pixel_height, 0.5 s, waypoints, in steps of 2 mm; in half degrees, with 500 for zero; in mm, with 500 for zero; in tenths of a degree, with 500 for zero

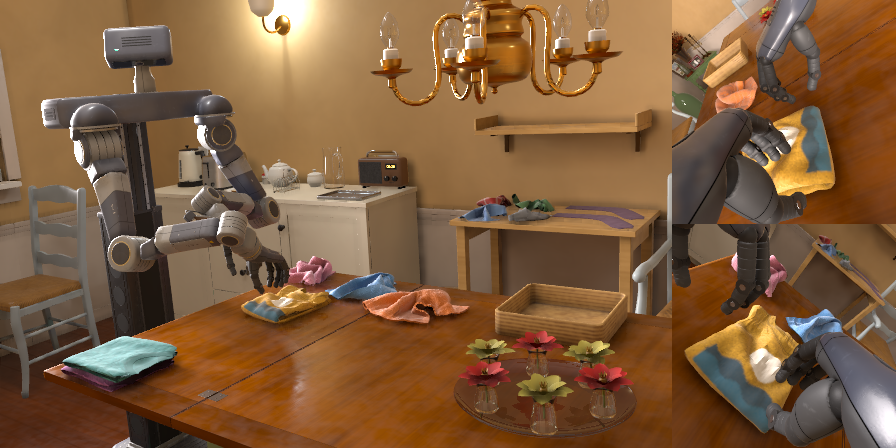R -221 498 1727, 1 99 16, 53 -14 84, 28, tips 16 30 122, 21 69 124, 4 76 125, -12 77 121, -28 79 109. L -300 481 1850, 6 99 -14, -83 13 54, 44, tips 15 -17 124, 21 -76 125, 4 -76 125, -12 -77 121, -28 -79 109. Base. Camera 1362, -1 19 98, 100 7 0

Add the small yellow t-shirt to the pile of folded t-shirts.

R268288430499489506516t499488502i501507501m500501500r500500500l500501500 L240278432497459504500t500500500i500500500m500500500r500500500l500500500 B500500500
